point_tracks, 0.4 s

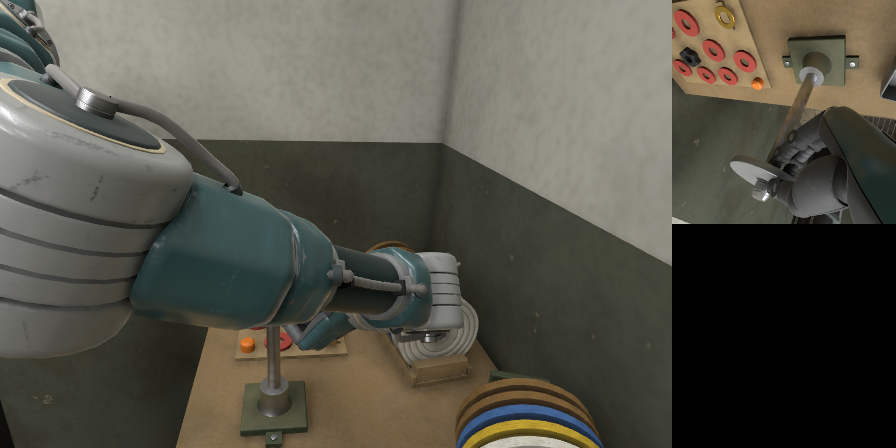R -62 85 583, -74 -37 56, -13 89 43, 3, tips 15 37 125, 24 55 126, 6 55 125, -10 43 56, -22 42 51. Base. Camera 527, 4 -93 -36
0: (357.1, 331.3, 0.516)
1: (289.8, 278.7, 0.578)
2: (288.3, 292.6, 0.588)
3: (0.015, 0.037, 0.125)
4: (0.024, 0.055, 0.126)
5: (0.006, 0.055, 0.125)
6: (-0.010, 0.043, 0.056)
7: (-0.022, 0.042, 0.051)
base: (0.000, 0.000, 0.000)

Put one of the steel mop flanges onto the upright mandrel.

0: (354.3, 377.1, 0.540)
1: (289.9, 322.4, 0.603)
2: (288.7, 333.6, 0.611)
3: (0.019, 0.063, 0.113)
4: (0.021, 0.042, 0.120)
5: (0.006, 0.045, 0.120)
6: (-0.010, 0.043, 0.055)
7: (-0.021, 0.042, 0.051)
